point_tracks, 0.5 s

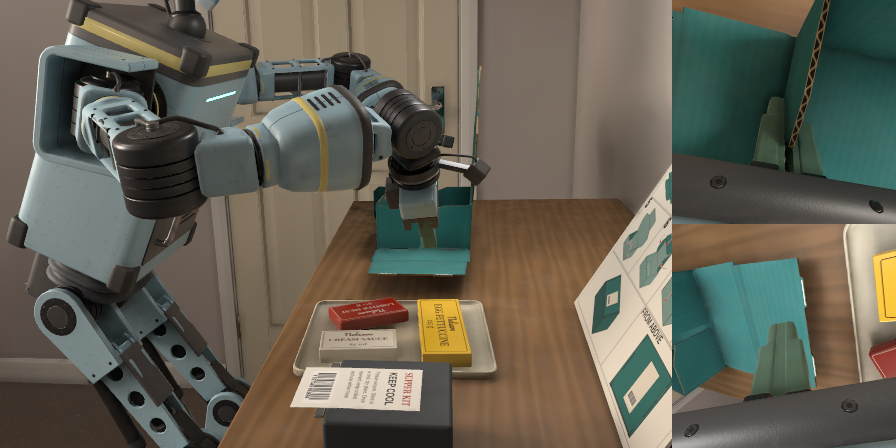R 136 21 1024, 22 71 67, -9 69 -71, 0. L 211 -15 1444, 44 89 7, -20 18 -96, 2. Base. Camera 390, -5 -96 -26
0: (415.9, 175.2, 0.944)
1: (427.9, 232.3, 1.031)
2: (427.9, 242.0, 1.017)
10: (411.8, 163.7, 1.435)
11: (436.8, 216.7, 1.433)
12: (437.4, 214.9, 1.454)
base: (0.000, 0.000, 0.000)

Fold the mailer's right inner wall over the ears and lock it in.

0: (420.2, 230.7, 0.953)
1: (432.2, 281.6, 1.041)
2: (432.3, 292.1, 1.027)
10: (413.6, 170.1, 1.443)
11: (437.6, 223.3, 1.439)
12: (438.1, 221.9, 1.458)
